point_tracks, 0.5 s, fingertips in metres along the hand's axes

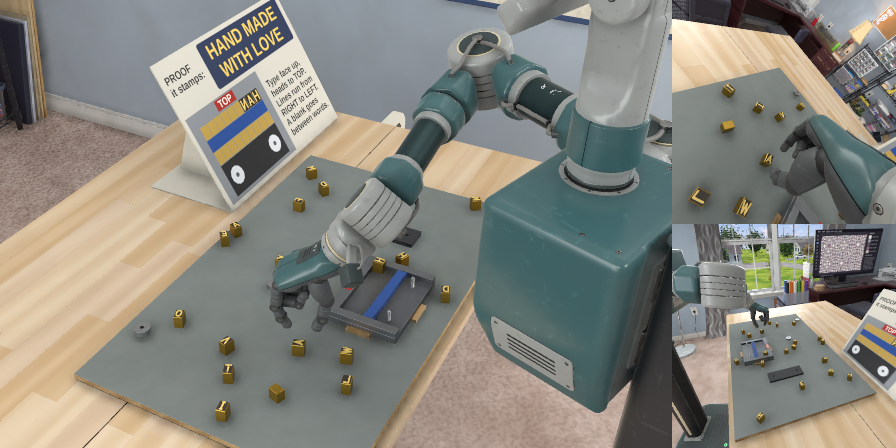R -50 142 1207, 1 80 59, -99 -9 14, 16, tips 15 25 124, 15 69 125, 6 44 74, -10 40 66, -21 39 59. Camera 885, 0 -82 -58
0: (297.4, 256.4, 1.136)
1: (312.8, 322.3, 1.205)
2: (288.5, 319.7, 1.210)
3 thumb: (0.015, 0.025, 0.124)
4 index: (0.015, 0.069, 0.125)
5 middle: (0.006, 0.044, 0.074)
6 ring: (-0.010, 0.040, 0.066)
7 little: (-0.021, 0.039, 0.059)

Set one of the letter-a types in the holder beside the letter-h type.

0: (296.0, 261.9, 1.136)
1: (310.9, 328.0, 1.204)
2: (286.2, 325.5, 1.209)
